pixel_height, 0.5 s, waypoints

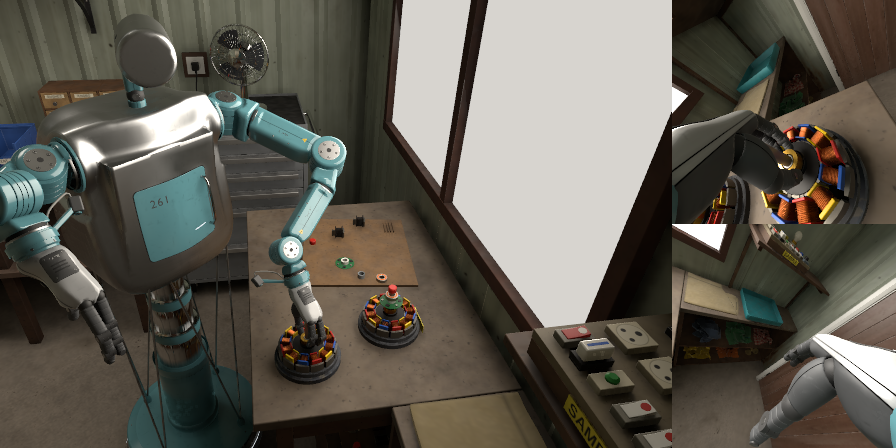R -344 523 514, 0 100 0, 79 0 -61, 96, tips 15 -12 123, 21 106 124, 4 106 125. L -51 882 862, 0 100 0, -64 -1 77, 27, tips 16 -26 124, 24 -67 125, 6 -68 125. Base. Camera 960, 1 54 84, 100 -2 0

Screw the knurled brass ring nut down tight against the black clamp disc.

R092331437500500500500 L307336078499568500485t501479494i499509498m500510496 B500500500
